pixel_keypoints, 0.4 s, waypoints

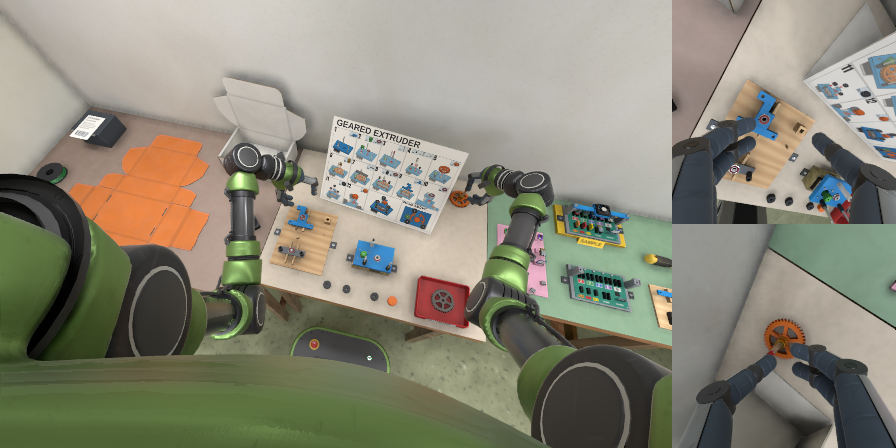R 453 -105 931, -10 20 97, 36 92 -15, 15, tips 0 -17 146, 12 16 147, -12 16 147. L -107 -87 864, 23 39 89, 94 -32 -11, 60, tips 0 39 145, 12 -38 146, -12 -38 147. Base. Head 13 63. Camera 861, 0 -45 -89

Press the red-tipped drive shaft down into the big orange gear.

R657431497632446496636456497t500501501i500499500m500500500 L450426500479450500452464501t500500500i500500500m500500500 B500500500
